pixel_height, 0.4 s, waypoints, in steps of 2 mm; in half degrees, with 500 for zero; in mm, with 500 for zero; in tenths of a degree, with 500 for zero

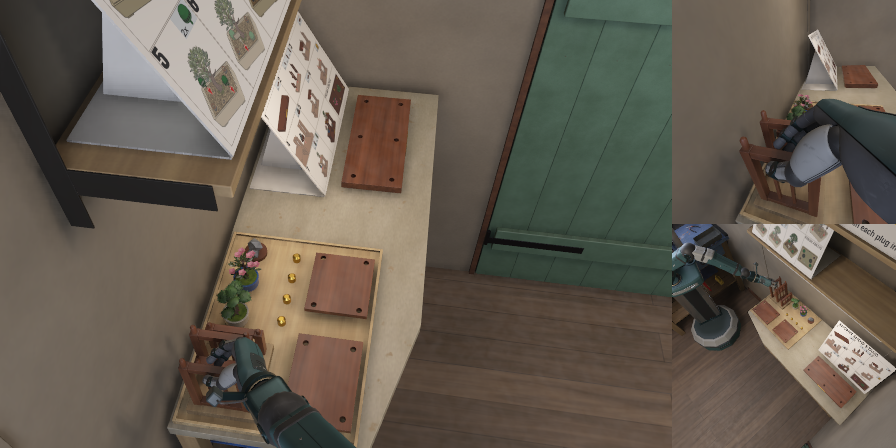R -213 975 480, -72 68 13, 17 0 98, 19, tips 15 29 124, 21 64 126, 4 64 125. Base. Camera 2010, 0 77 63, 100 0 0

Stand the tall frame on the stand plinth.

R212368518500500500487t500505500i500490500m500492500 B500500500
